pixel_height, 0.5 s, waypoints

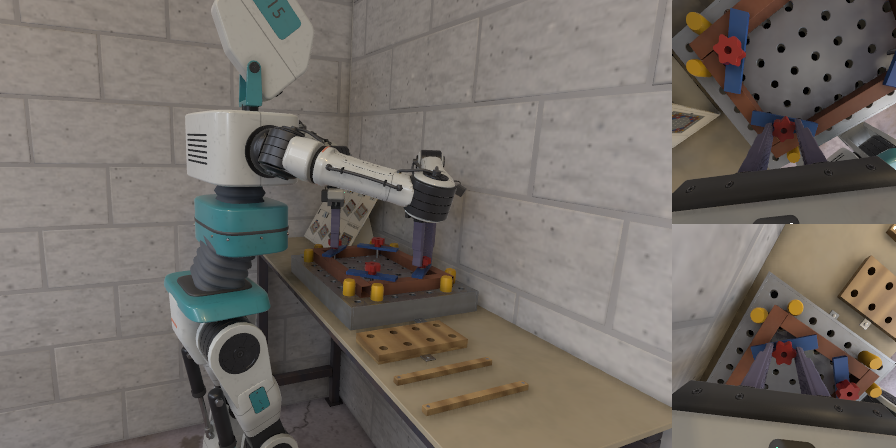R 242 307 1101, 0 100 1, -67 0 -74, 41. L 7 306 1274, 0 100 0, -4 0 -100, 40. Base. Camera 424, 1 19 98, 100 -3 0

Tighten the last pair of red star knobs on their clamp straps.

R422259118500630500490 L334240119500633500490 B500500500
